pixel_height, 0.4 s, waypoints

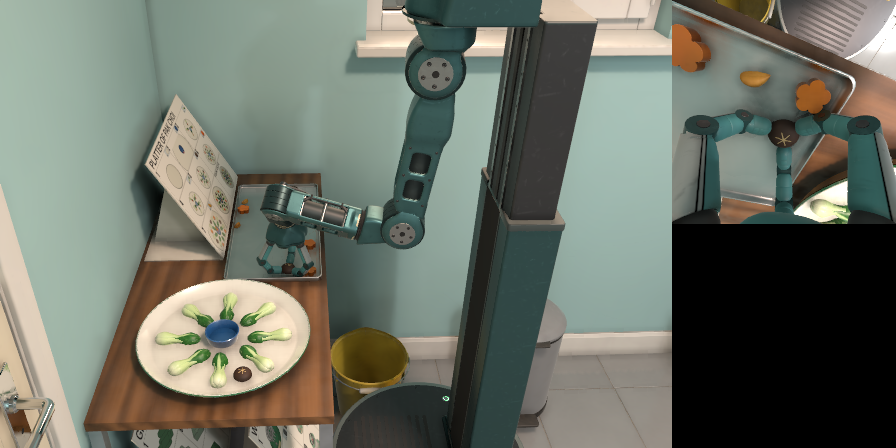R -106 932 1257, 0 100 0, -13 0 -99, 31, tips 0 -25 136, 20 11 136, -20 12 136. Base. Camera 935, 0 54 84, 100 -1 0

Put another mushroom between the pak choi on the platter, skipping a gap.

R286249063500500500497t500501500i498499499m502499499 B500500500
